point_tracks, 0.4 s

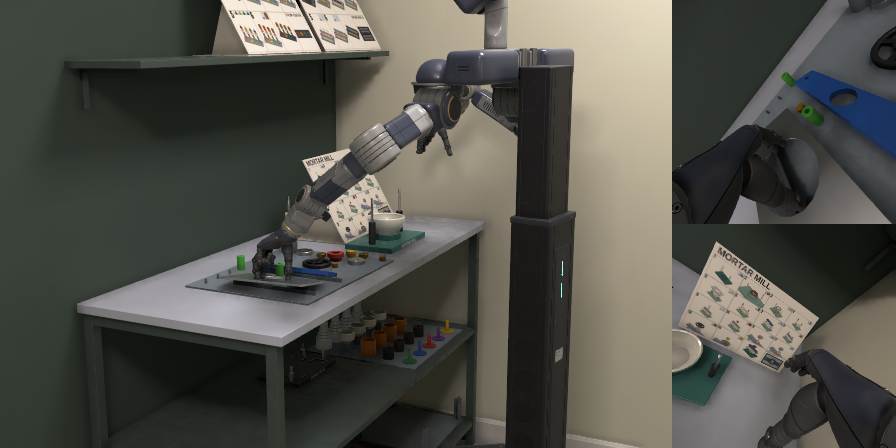R 326 -241 3003, 1 98 20, -79 -12 60, 96, tips 15 -12 123, 21 106 124, 4 106 125, -13 107 122, -28 104 102. L -160 138 2375, -7 100 7, 82 10 -56, 76, tips 17 -5 127, 24 -96 127, 5 -96 127, -10 -40 66, -22 -40 59. Base. Camera 644, -1 -98 -20
0: (433.7, 114.1, 2.979)
1: (448.5, 151.6, 2.968)
2: (418.6, 149.2, 3.038)
3: (0.015, -0.012, 0.123)
4: (0.021, 0.106, 0.124)
5: (0.004, 0.106, 0.125)
6: (-0.013, 0.107, 0.122)
7: (-0.028, 0.104, 0.102)
10: (277.1, 229.9, 2.367)
11: (288.6, 277.9, 2.348)
12: (259.9, 273.1, 2.402)
13: (0.017, -0.005, 0.127)
14: (0.024, -0.096, 0.127)
15: (0.005, -0.096, 0.127)
16: (-0.010, -0.040, 0.066)
17: (-0.022, -0.040, 0.059)
base: (0.000, 0.000, 0.000)

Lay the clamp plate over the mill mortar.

0: (433.9, 114.0, 2.978)
1: (448.5, 151.5, 2.968)
2: (418.6, 149.1, 3.038)
10: (279.7, 197.9, 2.365)
11: (293.8, 246.1, 2.339)
12: (260.4, 241.2, 2.409)
13: (0.023, 0.043, 0.105)
14: (0.024, -0.097, 0.127)
15: (0.000, -0.138, 0.112)
17: (-0.021, -0.040, 0.059)
